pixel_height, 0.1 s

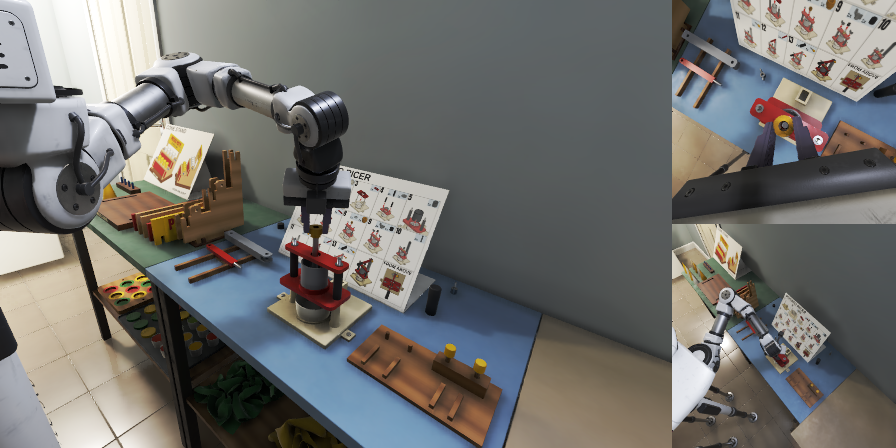R -24 239 559, -1 91 42, 100 0 3, 25. Base. Camera 456, 2 38 92, 100 -6 0

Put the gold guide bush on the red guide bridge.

R315231205500500500475
